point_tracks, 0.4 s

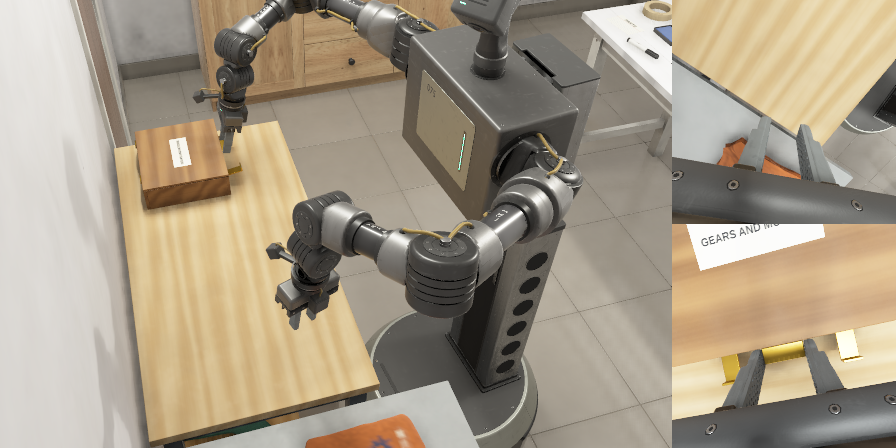R -300 -220 1960, -22 73 65, -27 -68 68, 44. L -63 180 1386, -13 65 75, 79 -39 48, 30. Base. Camera 2111, 1 -71 -71
0: (229.9, 104.6, 1.883)
1: (226.3, 148.9, 1.938)
2: (222.3, 134.6, 1.982)
10: (308.1, 279.7, 1.297)
11: (312.3, 311.0, 1.398)
12: (291.3, 322.7, 1.375)
base: (0.000, 0.000, 0.000)

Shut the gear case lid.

0: (230.2, 103.8, 1.881)
1: (227.1, 150.2, 1.931)
2: (222.0, 131.9, 1.987)
10: (308.4, 279.7, 1.296)
11: (312.5, 311.0, 1.398)
12: (291.5, 322.7, 1.374)
